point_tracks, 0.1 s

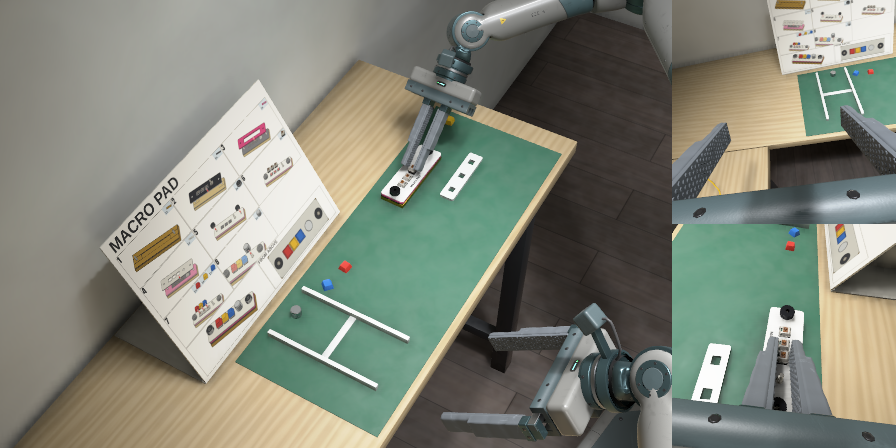R 144 -115 1895, -38 92 12, -84 -40 38, 14. L 177 195 1268, -70 11 71, 50 -63 59, 128. Base. Camera 1423, -4 -64 -76
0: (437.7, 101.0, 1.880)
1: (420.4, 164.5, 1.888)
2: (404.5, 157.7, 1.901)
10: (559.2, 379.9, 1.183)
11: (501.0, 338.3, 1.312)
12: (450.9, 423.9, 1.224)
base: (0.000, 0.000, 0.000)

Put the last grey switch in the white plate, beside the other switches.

0: (438.2, 104.0, 1.886)
1: (417.7, 165.9, 1.896)
2: (408.2, 161.8, 1.904)
10: (559.2, 379.7, 1.183)
11: (501.1, 338.2, 1.312)
12: (451.0, 423.8, 1.224)
